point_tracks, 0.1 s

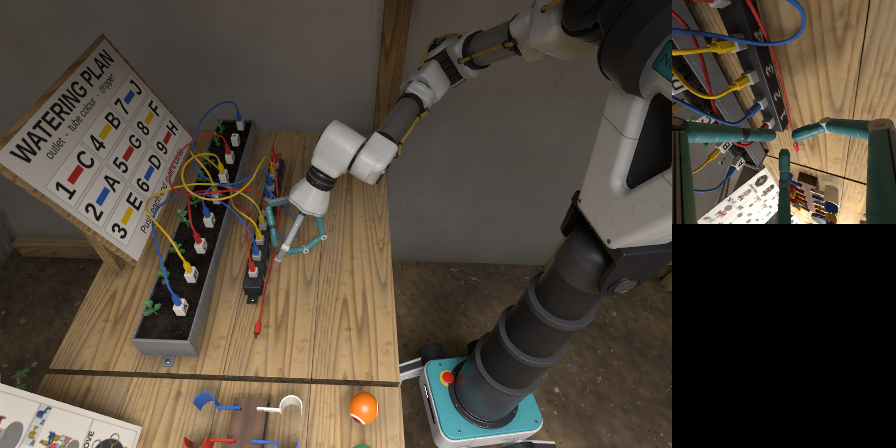R -132 77 873, -47 78 41, 72 61 -33, 23, tips 0 -18 167, 15 9 167, -15 9 167. Base. Camera 786, 1 -66 -76
0: (299.1, 215.0, 0.823)
1: (268.9, 251.6, 0.880)
2: (281.8, 264.0, 0.866)
3: (0.000, -0.018, 0.167)
4: (0.015, 0.009, 0.167)
5: (-0.015, 0.009, 0.167)
base: (0.000, 0.000, 0.000)

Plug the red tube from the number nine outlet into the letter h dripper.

0: (279.0, 242.2, 0.774)
1: (265.1, 279.0, 0.853)
2: (276.7, 291.7, 0.831)
